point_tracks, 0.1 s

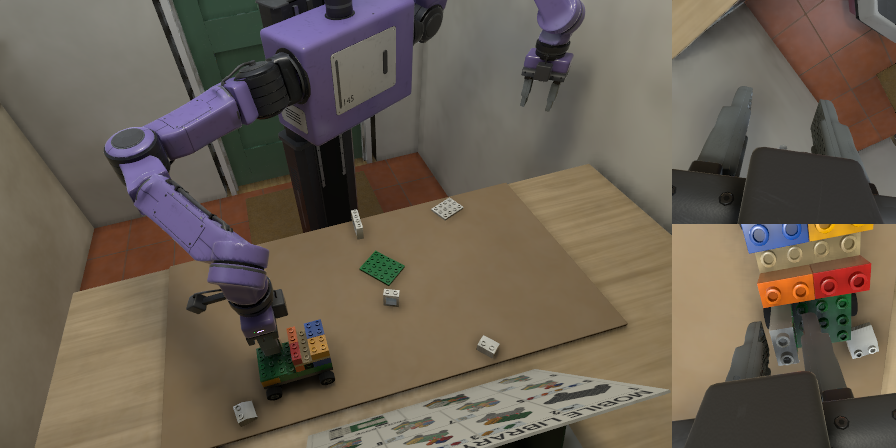R -118 205 737, 10 70 71, 25 68 -69, 28. L 503 -305 1039, 10 69 71, -84 -33 43, 48. Base. Camera 754, -10 -69 -71
0: (252.8, 300.1, 0.651)
1: (267.0, 326.6, 0.754)
2: (270.8, 350.2, 0.720)
10: (548.8, 54.1, 0.953)
11: (521.7, 98.5, 1.054)
12: (550.4, 104.0, 1.024)
base: (0.000, 0.000, 0.000)

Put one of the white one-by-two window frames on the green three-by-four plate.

0: (252.8, 300.4, 0.651)
1: (267.1, 326.4, 0.754)
2: (271.0, 350.8, 0.720)
10: (548.9, 54.1, 0.953)
11: (521.8, 98.5, 1.054)
12: (550.5, 104.0, 1.024)
